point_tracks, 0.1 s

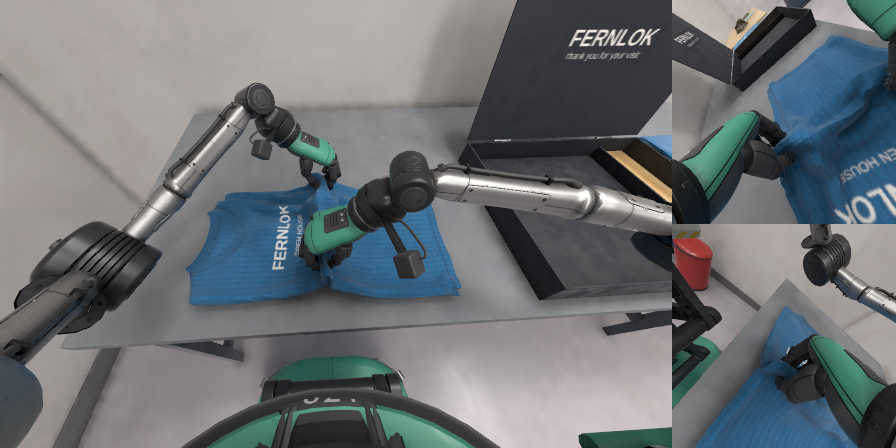R -17 75 422, -3 58 81, -100 3 -6, 4, tips 16 41 122, 21 60 125, 4 60 124, -12 57 122, -28 57 110. L -37 -92 544, 1 59 81, -100 6 -3, 5, tips 16 -40 123, 22 -61 125, 4 -60 125, -13 -55 122, -27 -57 109. Base. Camera 460, 1 -58 -81
0: (325.8, 226.7, 0.325)
1: (332.3, 262.5, 0.423)
2: (319.6, 263.0, 0.422)
3: (0.016, 0.041, 0.122)
4: (0.021, 0.060, 0.125)
5: (0.004, 0.060, 0.124)
6: (-0.012, 0.057, 0.122)
7: (-0.028, 0.057, 0.110)
10: (316.2, 141.5, 0.447)
11: (314.7, 185.4, 0.544)
12: (325.1, 184.8, 0.544)
13: (0.016, -0.040, 0.123)
14: (0.022, -0.061, 0.125)
15: (0.004, -0.060, 0.125)
16: (-0.013, -0.055, 0.122)
17: (-0.027, -0.057, 0.109)
base: (0.000, 0.000, 0.000)

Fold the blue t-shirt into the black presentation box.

0: (326.1, 217.8, 0.307)
1: (331.5, 257.4, 0.405)
2: (320.4, 257.9, 0.404)
3: (0.018, 0.062, 0.112)
4: (0.020, 0.044, 0.119)
5: (0.005, 0.055, 0.122)
6: (-0.012, 0.055, 0.122)
7: (-0.028, 0.058, 0.110)
10: (315.3, 131.0, 0.430)
11: (315.3, 178.1, 0.527)
12: (323.8, 177.7, 0.527)
13: (0.018, -0.064, 0.112)
14: (0.020, -0.045, 0.119)
15: (0.004, -0.053, 0.122)
